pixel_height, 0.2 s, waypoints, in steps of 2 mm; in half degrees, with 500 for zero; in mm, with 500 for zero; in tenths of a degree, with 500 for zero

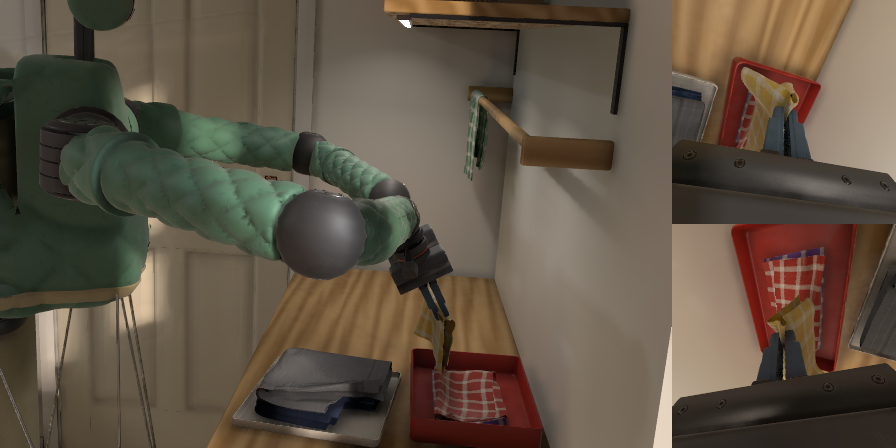R 228 522 1471, 47 88 2, -88 47 -4, 5. L 225 521 1641, 47 88 2, 88 -47 4, 4. Base. Camera 1529, 1 23 97, 100 -5 0

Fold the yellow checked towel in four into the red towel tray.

R447317502500504492501 L438289502499504492503 B500500500
